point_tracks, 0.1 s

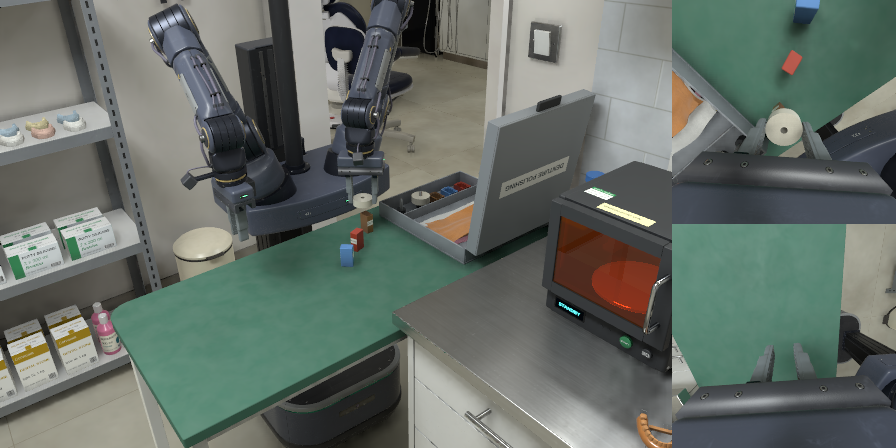R -207 17 1335, 7 87 48, -54 -37 76, 27. L 68 -66 1576, 6 88 48, -98 -4 19, 49. Base. Camera 804, -6 -87 -48
0: (230.4, 180.1, 1.278)
1: (243.4, 234.9, 1.318)
2: (234.2, 226.6, 1.353)
10: (359.8, 153.1, 1.519)
11: (348.4, 196.6, 1.583)
12: (375.4, 197.4, 1.569)
base: (0.000, 0.000, 0.000)

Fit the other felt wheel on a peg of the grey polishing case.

0: (230.5, 180.1, 1.278)
1: (243.4, 234.9, 1.318)
2: (234.2, 226.5, 1.353)
10: (374.8, 150.7, 1.529)
11: (364.0, 194.0, 1.593)
12: (389.1, 194.6, 1.581)
